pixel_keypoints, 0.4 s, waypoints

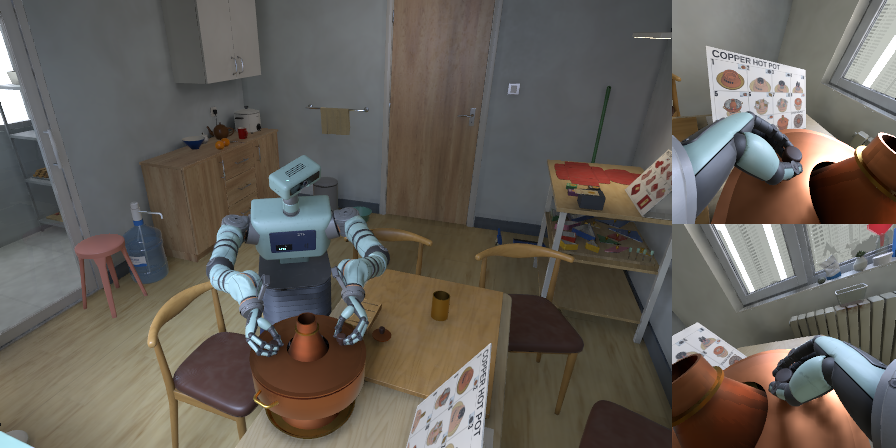R -147 303 1022, 82 55 -18, -47 46 -75, 6, tips 13 29 103, 19 47 104, 3 49 104. L 17 287 1049, -58 71 -40, -77 -32 55, 16, tips 13 -23 104, 17 -53 105, 4 -50 106. Base. Camera 1658, -1 -91 -42

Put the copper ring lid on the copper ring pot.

R402642504441681501437689506t502514495i498494498m501493497 L532615505503667501509673509t501480493i500515494m500504499 B500500500
